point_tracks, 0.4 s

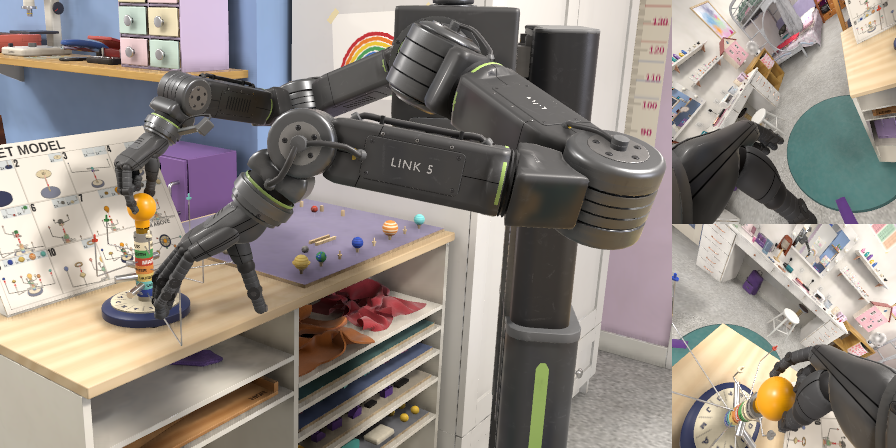R -326 -34 1312, -2 96 27, -76 16 -63, 18, tips -6 17 104, 30 57 105, 5 38 59, -8 35 52, -18 34 48. L -130 85 830, -2 96 27, 100 1 4, 81, tips 13 10 103, 18 -89 104, 3 -90 105, -11 -90 102, -24 -88 86. Base. Camera 525, 2 -96 -27
0: (135.9, 130.9, 1.280)
1: (149.5, 200.8, 1.324)
2: (128.7, 204.1, 1.300)
3: (-0.006, 0.017, 0.104)
4: (0.030, 0.057, 0.105)
5: (0.005, 0.038, 0.059)
6: (-0.008, 0.035, 0.052)
7: (-0.018, 0.034, 0.048)
10: (209.5, 192.4, 0.798)
11: (259.7, 303.5, 0.832)
12: (163.8, 302.7, 0.828)
13: (0.013, 0.010, 0.103)
14: (0.018, -0.089, 0.104)
15: (0.003, -0.090, 0.105)
16: (-0.011, -0.090, 0.102)
17: (-0.024, -0.088, 0.086)
base: (0.000, 0.000, 0.000)

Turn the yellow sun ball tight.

0: (136.0, 130.9, 1.280)
1: (146.9, 201.3, 1.321)
2: (131.6, 203.7, 1.304)
3: (0.007, 0.021, 0.104)
4: (0.020, 0.051, 0.103)
6: (-0.008, 0.035, 0.051)
7: (-0.018, 0.034, 0.047)
10: (209.6, 192.3, 0.798)
11: (259.6, 303.5, 0.833)
12: (163.8, 302.6, 0.829)
